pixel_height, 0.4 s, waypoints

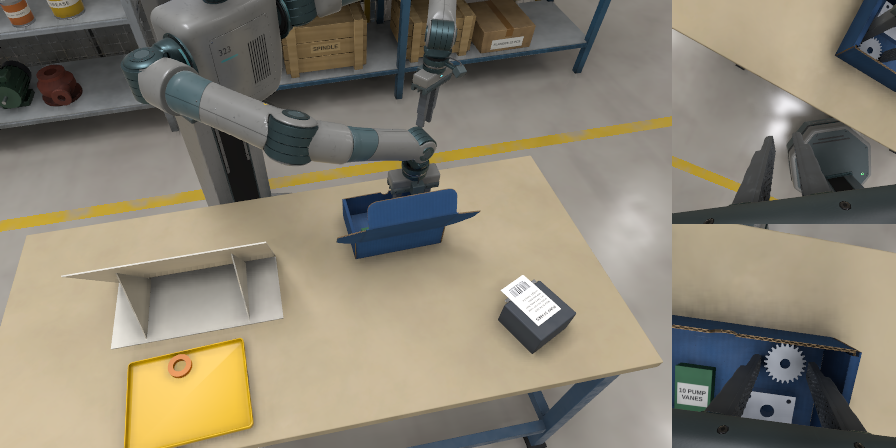R 169 1047 876, 0 100 0, 98 0 20, 63. L 228 919 1129, -7 99 -8, -67 -11 -73, 25. Base. Camera 1068, -3 78 63, 100 4 0

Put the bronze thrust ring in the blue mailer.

R408191113500500500500 L423119150 B500500500
